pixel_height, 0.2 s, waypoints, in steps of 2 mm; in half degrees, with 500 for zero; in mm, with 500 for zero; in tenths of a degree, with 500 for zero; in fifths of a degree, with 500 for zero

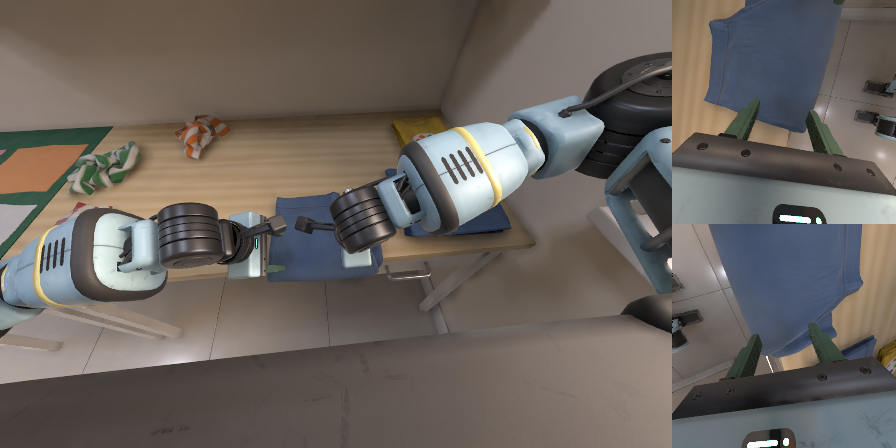R 26 429 254, -4 92 38, -9 -38 92, 66. L -126 431 237, 31 87 38, 8 37 -92, 65. Base. Head -6 54. Camera 1304, 0 81 58, 100 0 0

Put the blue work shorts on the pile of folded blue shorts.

R349266424525500502500 L279273424525500502500 B500500500
